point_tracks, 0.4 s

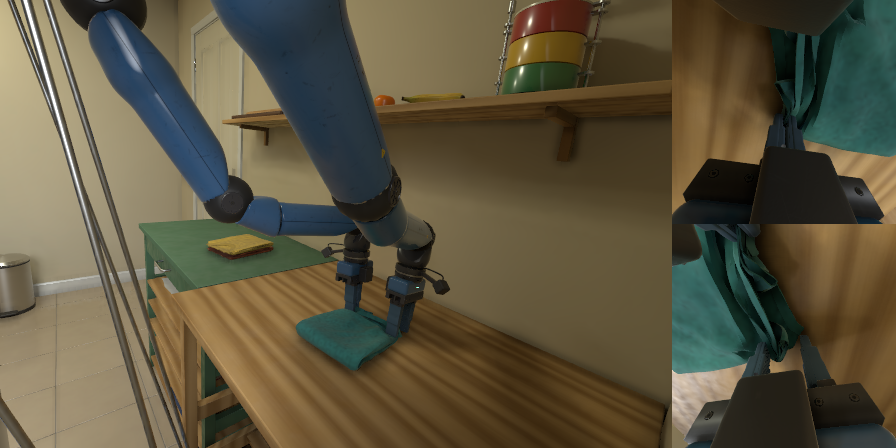R 146 245 739, -18 98 9, 65 5 76, 43. L 42 216 815, -8 99 11, -66 3 -75, 5. Base. Camera 397, 8 -98 -21
0: (407.3, 278.0, 0.728)
1: (390.1, 329.6, 0.716)
2: (403.3, 324.2, 0.763)
10: (354.7, 260.8, 0.802)
11: (347.9, 307.0, 0.806)
12: (354.0, 304.7, 0.825)
base: (0.000, 0.000, 0.000)

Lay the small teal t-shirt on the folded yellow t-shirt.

0: (406.6, 279.8, 0.727)
1: (390.1, 331.0, 0.716)
2: (400.6, 327.2, 0.754)
10: (354.9, 261.5, 0.802)
11: (348.0, 307.6, 0.806)
12: (353.8, 305.4, 0.824)
